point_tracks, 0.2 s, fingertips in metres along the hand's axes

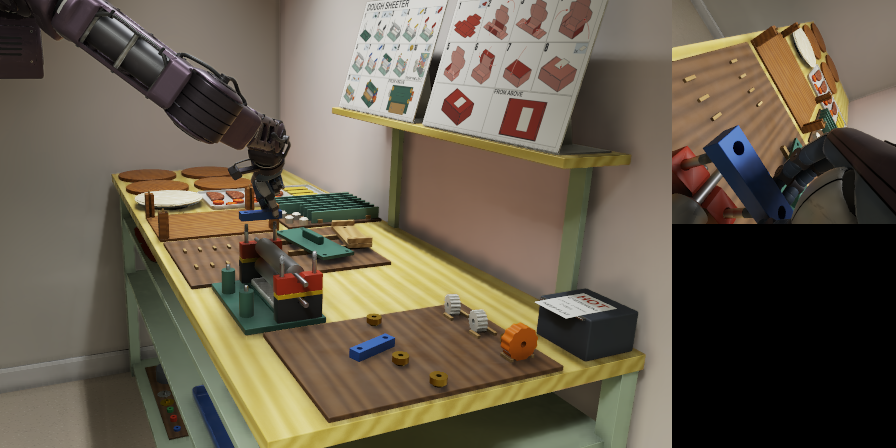R -132 -28 1327, 28 88 38, -41 -25 88, 18, tips 13 22 105, 20 53 106, 5 53 105, -9 36 47, -18 35 43. Base. Camera 486, 3 -96 -26
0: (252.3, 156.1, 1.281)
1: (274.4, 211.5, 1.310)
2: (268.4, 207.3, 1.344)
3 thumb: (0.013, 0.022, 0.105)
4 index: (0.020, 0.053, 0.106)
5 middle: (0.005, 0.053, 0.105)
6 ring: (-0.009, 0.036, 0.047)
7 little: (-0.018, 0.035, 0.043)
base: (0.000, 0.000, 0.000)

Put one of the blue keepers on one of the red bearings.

0: (252.5, 157.7, 1.282)
1: (273.2, 212.1, 1.318)
2: (269.5, 209.6, 1.338)
3 thumb: (0.015, 0.035, 0.101)
4 index: (0.019, 0.047, 0.104)
5 middle: (0.005, 0.047, 0.103)
6 ring: (-0.009, 0.035, 0.047)
7 little: (-0.018, 0.036, 0.043)
